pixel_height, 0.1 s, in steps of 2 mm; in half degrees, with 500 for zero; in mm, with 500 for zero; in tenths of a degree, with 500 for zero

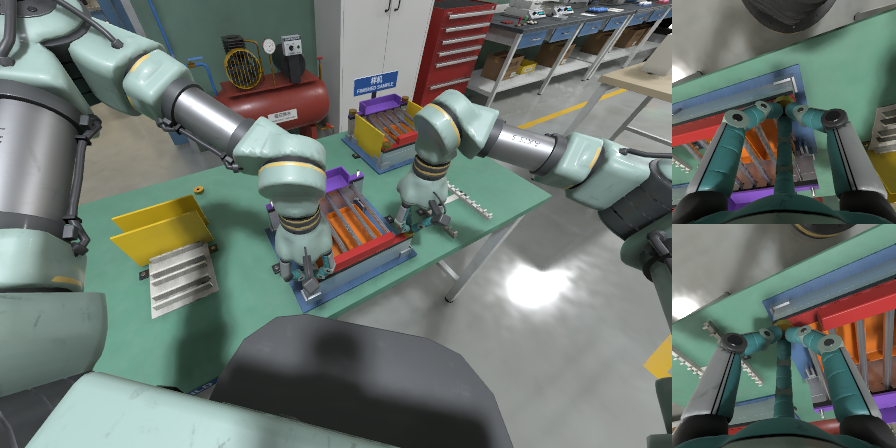R 167 419 368, 0 100 1, -92 0 40, 5, tips 0 -11 146, 8 6 146, -9 5 146. L -52 420 248, 0 100 1, -75 0 -66, 6, tips 0 11 146, 9 -6 146, -11 -5 146. Base. Camera 1334, 0 75 66, 100 0 0

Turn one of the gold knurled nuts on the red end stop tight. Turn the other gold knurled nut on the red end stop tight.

R408227454499520500505t500499501i501503501m498503502 L309273454499520500501t500501501i501500501m501499501 B500500500
